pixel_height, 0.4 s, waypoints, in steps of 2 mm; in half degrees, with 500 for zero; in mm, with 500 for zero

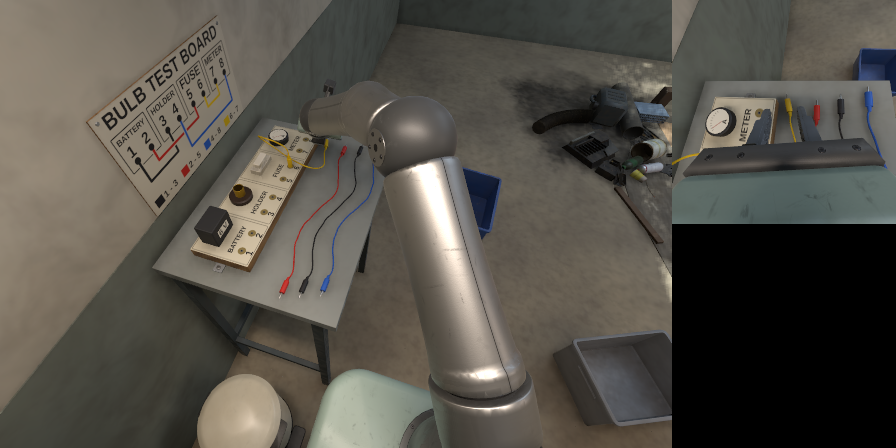R -35 591 742, 2 71 70, 98 12 -14, 37. Camera 1504, 0 81 58, 100 0 0

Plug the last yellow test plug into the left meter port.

R324134443510488486500
